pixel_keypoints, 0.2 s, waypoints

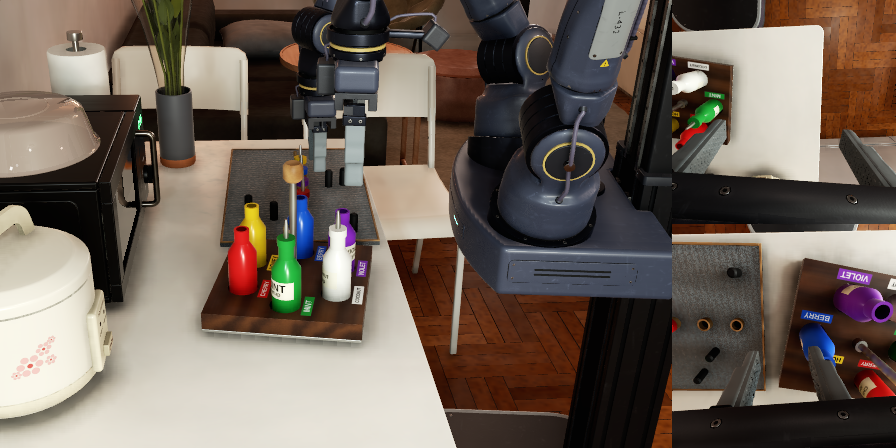R -33 -114 1456, -2 90 44, 17 43 -89, 46. L 22 -82 991, -2 90 44, -3 44 -90, 110. Base. Camera 1474, 2 -90 -44

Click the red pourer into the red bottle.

R476302538473387536477408538 L520248500516428500518368500 B500500500
